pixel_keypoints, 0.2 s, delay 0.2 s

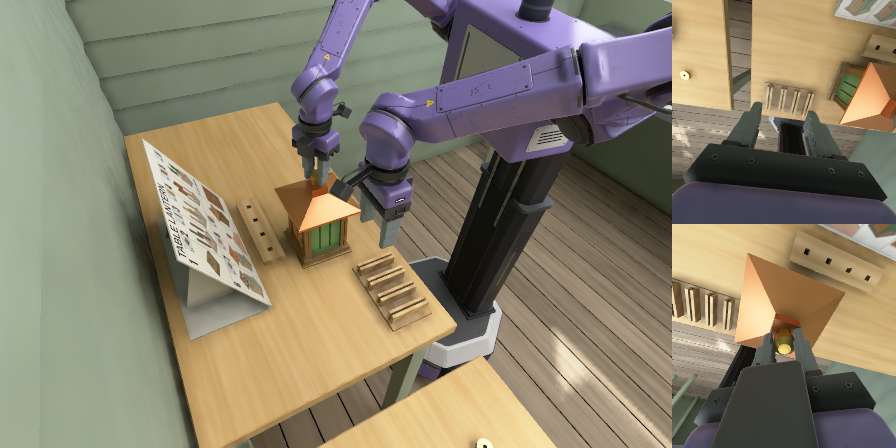R -46 -114 901, -2 69 72, -83 -42 38, 29. L 75 6 697, -2 70 72, -43 -65 62, 60. Base. Camera 806, 2 -69 -72

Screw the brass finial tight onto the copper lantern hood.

R479359500491434497468419502 L548426500530483500552526500 B500500500
